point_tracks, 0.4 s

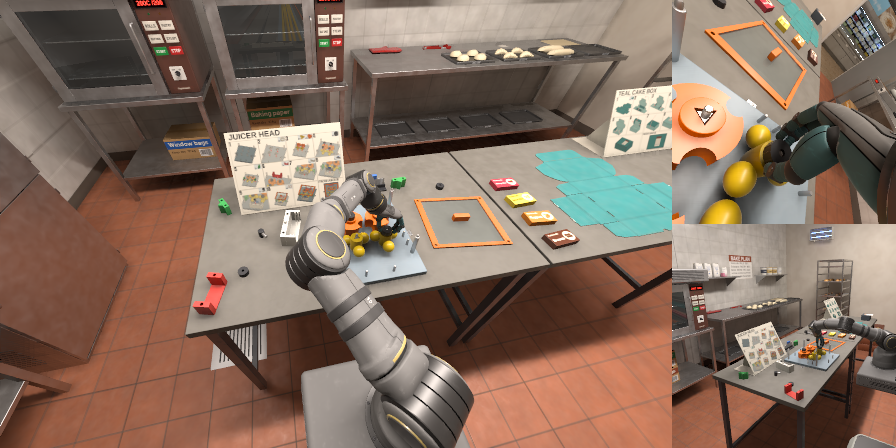R 165 14 833, -2 67 74, 100 1 2, 30, tips 10 17 104, 17 60 105, 3 61 106. Base. Head -12 47. Camera 713, 0 -68 -73
0: (393.3, 199.8, 0.745)
1: (378.5, 227.3, 0.833)
2: (394.1, 227.5, 0.834)
3: (0.010, 0.017, 0.104)
4: (0.017, 0.060, 0.105)
5: (0.003, 0.061, 0.106)
base: (0.000, 0.000, 0.000)
head: (-0.202, 0.819)

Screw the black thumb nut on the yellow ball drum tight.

0: (391.6, 201.1, 0.745)
1: (382.1, 234.6, 0.816)
2: (388.9, 223.7, 0.848)
3: (0.010, 0.015, 0.104)
4: (0.017, 0.062, 0.105)
5: (0.003, 0.063, 0.105)
